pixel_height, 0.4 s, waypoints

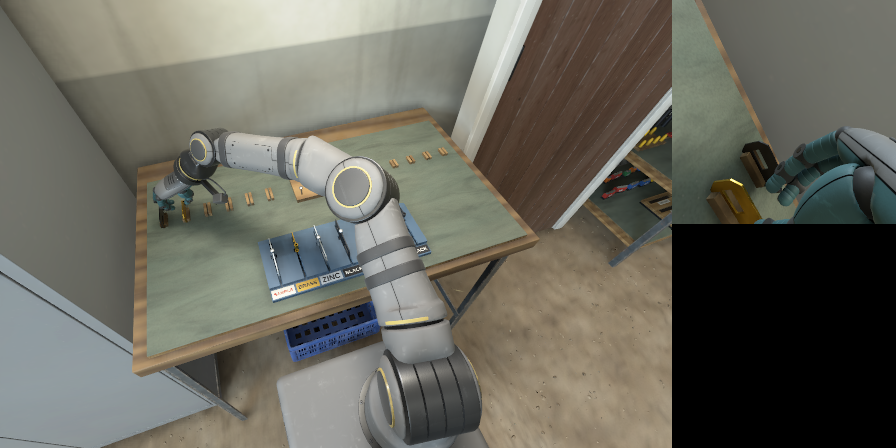R -355 565 499, -18 93 33, -94 -7 -33, 20, tips 12 23 105, 20 56 105, 6 56 105. Base. Camera 623, 0 79 61, 100 0 0

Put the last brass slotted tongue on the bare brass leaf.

R179204054500500500497t501504500i500498500m500498500 B500500500
